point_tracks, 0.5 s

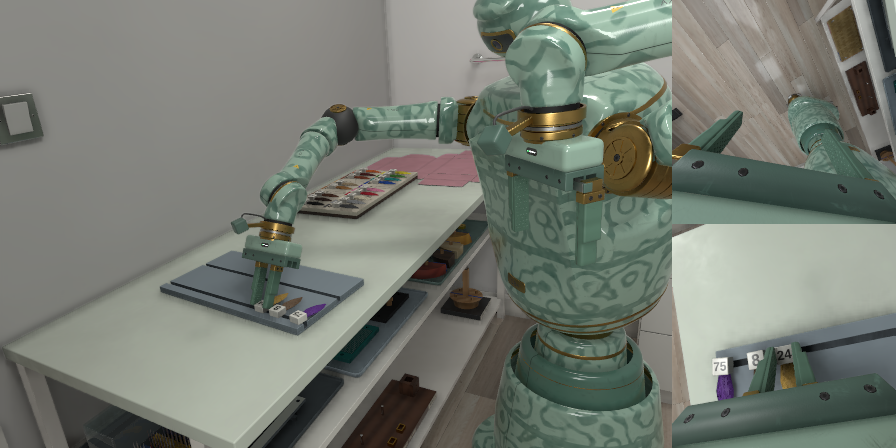R -143 148 994, -19 98 -7, -81 -12 57, 22. L 254 14 609, 13 93 34, -26 -30 92, 110. Base. Camera 490, -10 -94 -33
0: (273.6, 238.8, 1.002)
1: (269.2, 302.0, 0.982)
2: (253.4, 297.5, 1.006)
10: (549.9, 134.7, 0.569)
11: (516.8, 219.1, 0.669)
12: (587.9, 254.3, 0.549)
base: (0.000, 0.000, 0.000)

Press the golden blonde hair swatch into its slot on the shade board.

0: (275.9, 210.3, 1.024)
1: (265.9, 270.3, 1.012)
2: (259.1, 268.3, 1.025)
